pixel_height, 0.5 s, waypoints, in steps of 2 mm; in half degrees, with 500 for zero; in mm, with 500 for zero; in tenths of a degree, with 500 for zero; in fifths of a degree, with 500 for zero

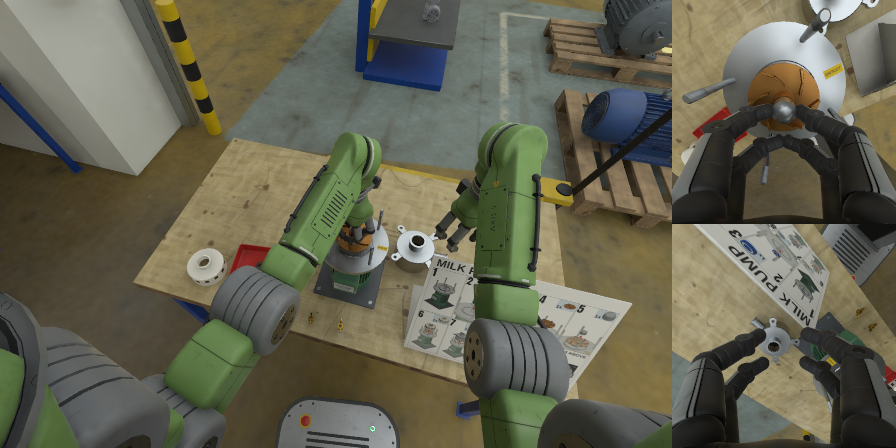R 272 594 369, 0 100 0, -88 0 -48, 36, tips 18 -26 147, 18 26 147, -18 26 147, -18 -26 146. L 34 656 416, 0 100 -1, 71 0 -71, 19, tips 18 17 146, 18 -18 146, -18 -6 142, -18 6 142. Base. Head 6 56. Camera 1658, 0 83 56, 100 0 0

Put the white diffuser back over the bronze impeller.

R458235532500500500501t500500500i500500500m500500500r500501500 L350232502500486500503t500502500i500498500m500498500r500502500 B500500500
